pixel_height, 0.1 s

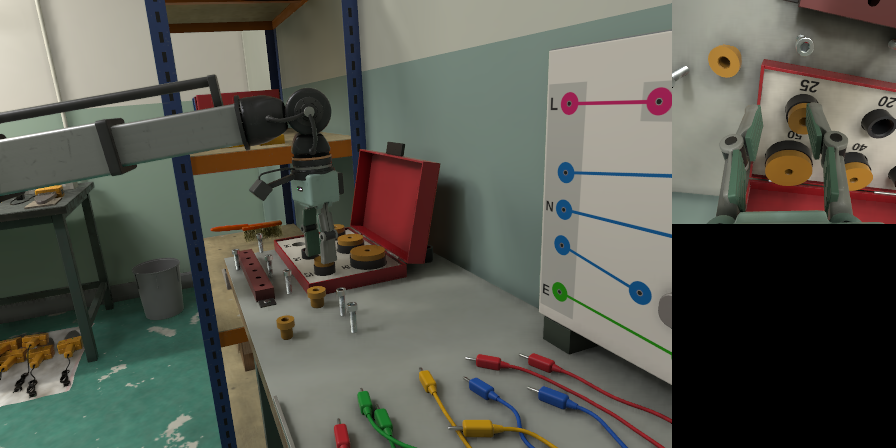R -45 242 732, 0 100 0, -53 0 85, 41. Camera 310, -2 26 97, 100 8 0

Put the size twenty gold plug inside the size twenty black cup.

R317256067500473500500
